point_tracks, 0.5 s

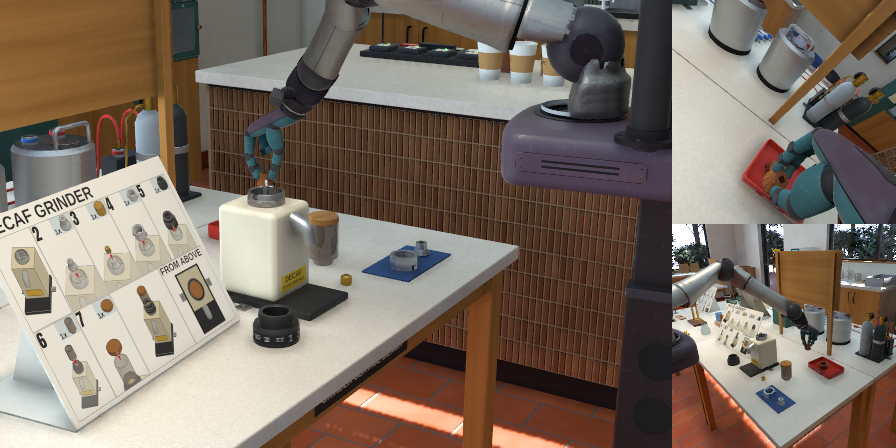R -138 -101 2049, 0 95 30, -87 -14 47, 15, tips 15 31 124, 24 60 126, 6 61 125, -10 42 56, -22 42 51. Base. Camera 675, 1 -95 -30
0: (262.6, 110.4, 2.013)
1: (271.5, 172.1, 2.041)
2: (256.6, 170.0, 2.057)
3: (0.015, 0.031, 0.124)
4: (0.024, 0.060, 0.126)
5: (0.006, 0.061, 0.125)
6: (-0.010, 0.042, 0.056)
7: (-0.022, 0.042, 0.051)
base: (0.000, 0.000, 0.000)

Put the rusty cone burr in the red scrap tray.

0: (262.8, 135.1, 2.147)
1: (266.7, 192.6, 2.177)
2: (260.7, 190.6, 2.191)
3: (0.016, 0.043, 0.120)
4: (0.023, 0.053, 0.124)
5: (0.006, 0.057, 0.123)
6: (-0.010, 0.042, 0.057)
7: (-0.021, 0.042, 0.051)
